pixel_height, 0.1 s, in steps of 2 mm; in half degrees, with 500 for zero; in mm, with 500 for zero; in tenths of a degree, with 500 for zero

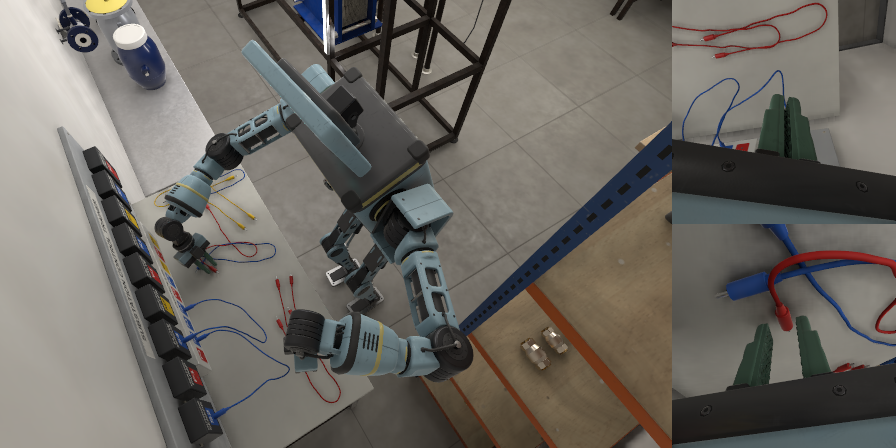R -453 1319 537, 43 86 -28, 55 0 84, 24. L -81 988 182, -7 100 0, 10 1 -100, 3. Base. Camera 2128, -1 88 47, 100 1 0

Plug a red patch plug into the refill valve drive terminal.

R211268397500500500500 L304352570500500500504 B500500500
